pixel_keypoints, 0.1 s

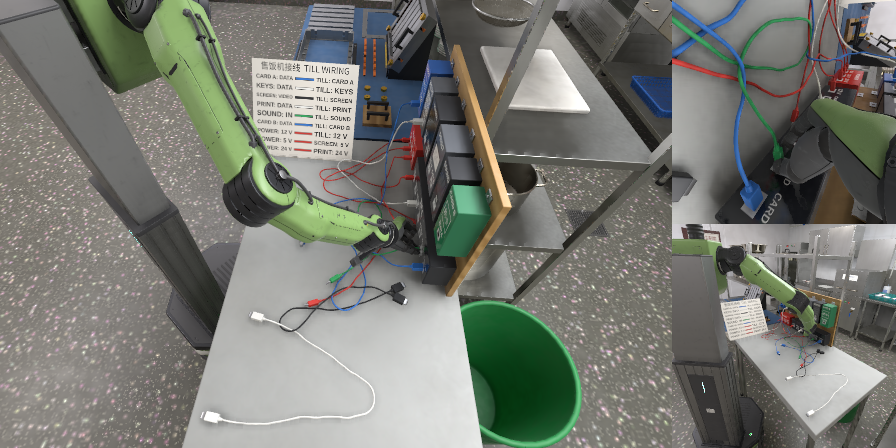R 209 64 903, 77 50 40, -1 -61 79, 0, tips 16 39 124, 18 60 125, 6 45 63, -10 43 56. Base. Camera 1628, 2 -61 -79

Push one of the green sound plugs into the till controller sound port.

R546501500580539495578529502t503527487i503471486m500500500r500500500 B500500500
